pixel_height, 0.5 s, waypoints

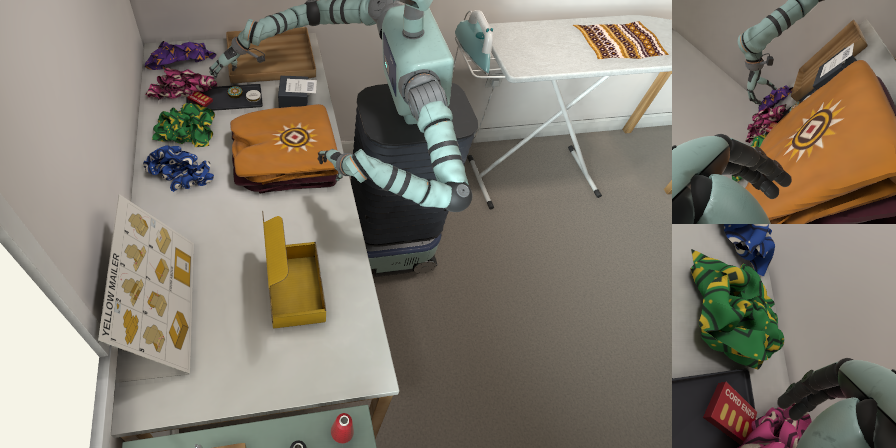R -364 1234 1583, -28 91 29, -81 -7 -58, 65, tips 13 0 105, 18 78 106, 4 78 106. L 33 1196 1080, -17 97 20, 61 26 -75, 60, tips 13 -3 104, 18 -75 106, 3 -76 105. Base. Camera 1368, 3 81 59, 100 -4 0

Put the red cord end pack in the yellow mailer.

R197090052517466514500i500500500m500500500 L330168172500500500501t500500500i500500500m500500500 B500500500
